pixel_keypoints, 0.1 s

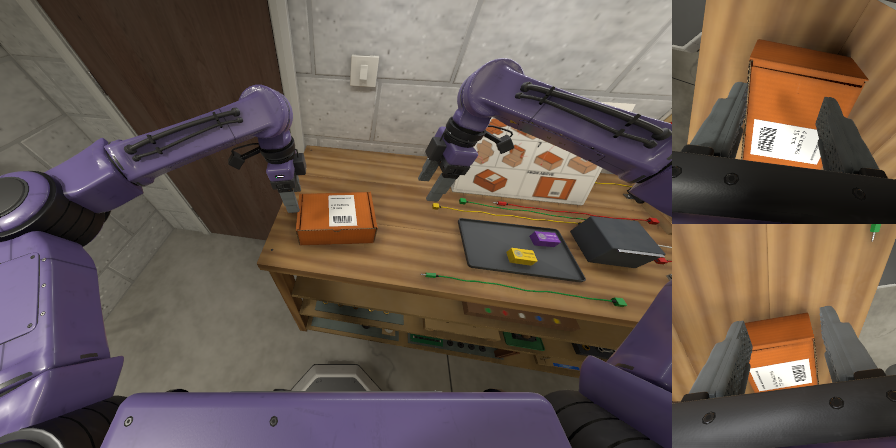R 223 -91 533, -14 62 77, 4 79 -62, 60. L -104 -66 556, 8 61 79, -4 -79 61, 60. Base. Head 0 52. Camera 557, 0 -61 -79

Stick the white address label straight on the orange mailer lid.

R620374500 L408390461432437468427473465 B500500500 E501499
